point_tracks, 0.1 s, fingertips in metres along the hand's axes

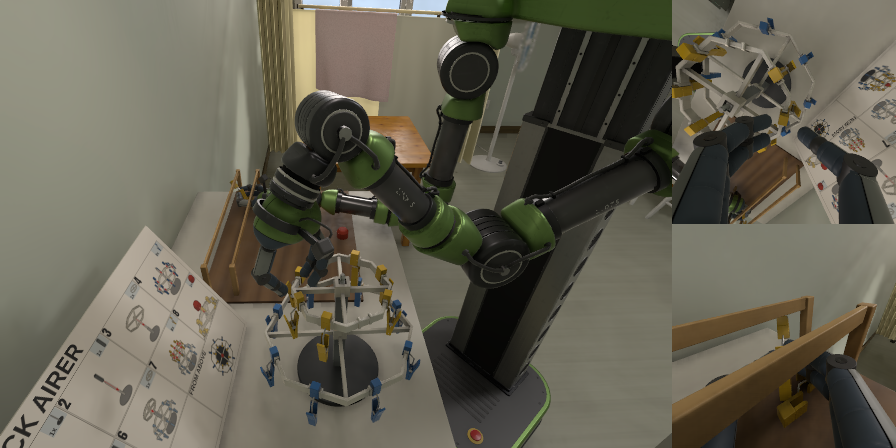R -293 -95 1176, -78 -25 58, 61 -49 62, 4, tips 0 -11 145, 12 8 147, -12 12 146. L -60 83 553, 2 77 63, -82 37 -43, 28, tips 0 24 146, 12 -22 147, -12 -22 147. Base. Camera 662, 3 -81 -58
0: (267.7, 200.9, 1.107)
1: (239.1, 194.4, 1.169)
2: (244.9, 191.0, 1.184)
3 thumb: (0.000, -0.011, 0.145)
4 index: (0.012, 0.008, 0.147)
5 middle: (-0.012, 0.012, 0.146)
10: (286.4, 215.0, 0.477)
11: (280.2, 286.2, 0.542)
12: (308.6, 271.9, 0.563)
13 thumb: (0.000, 0.024, 0.146)
14 index: (0.012, -0.022, 0.147)
15 middle: (-0.012, -0.022, 0.147)
base: (0.000, 0.000, 0.000)

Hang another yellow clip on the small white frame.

0: (272.7, 199.0, 1.108)
1: (243.8, 193.8, 1.170)
2: (248.5, 191.0, 1.183)
3 thumb: (0.000, -0.004, 0.142)
4 index: (0.012, 0.002, 0.144)
5 middle: (-0.012, 0.006, 0.144)
10: (286.4, 215.0, 0.477)
11: (280.3, 286.1, 0.542)
12: (308.5, 272.0, 0.563)
13 thumb: (0.000, 0.023, 0.146)
15 middle: (-0.012, -0.023, 0.147)
